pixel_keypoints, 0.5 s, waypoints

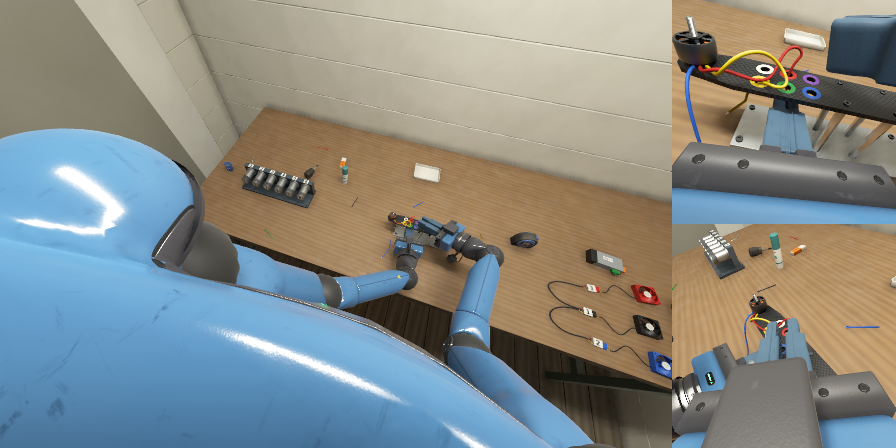R 313 -6 825, -66 -47 59, 73 -59 34, 10. L 285 18 898, 26 -71 65, 96 23 -13, 1. Base. Camera 1654, 0 -49 -87

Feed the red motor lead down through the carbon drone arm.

R622524486586501487591493487 L570541499575508505567504507 B500500500
